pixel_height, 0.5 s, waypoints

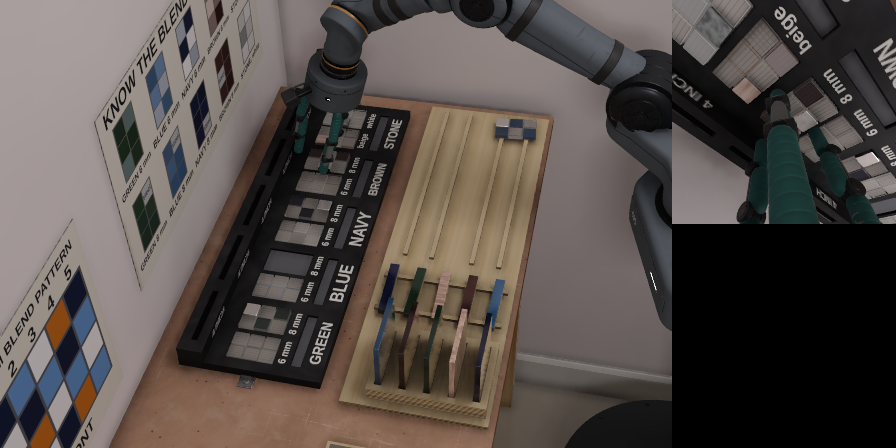R -109 1271 1486, -24 97 6, 94 25 -23, 57. Base. Camera 1309, -4 70 71, 100 6 0

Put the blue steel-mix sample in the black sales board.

R318150038500500500515 B500500500
